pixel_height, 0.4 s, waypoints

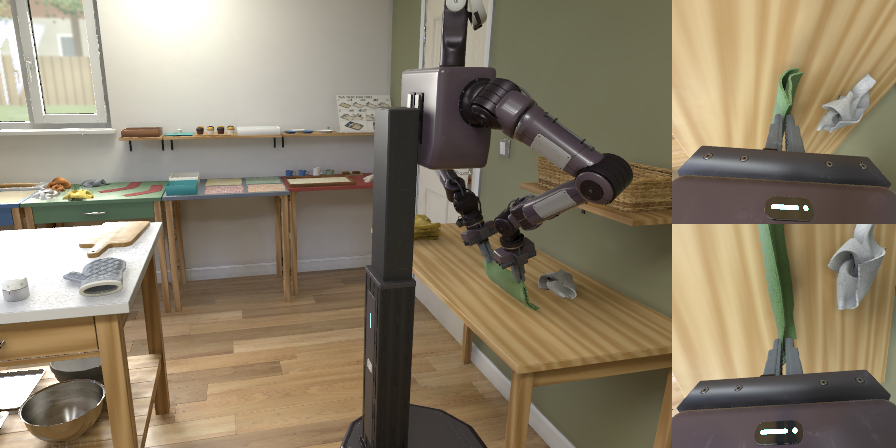R 567 572 1430, 32 92 21, 92 -35 14, 4. L 530 572 1610, 41 89 -21, 89 -34 30, 4. Base. Camera 676, 0 27 96, 100 0 0

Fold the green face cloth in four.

R508288071500500499496 L479267070500500499496 B500500500
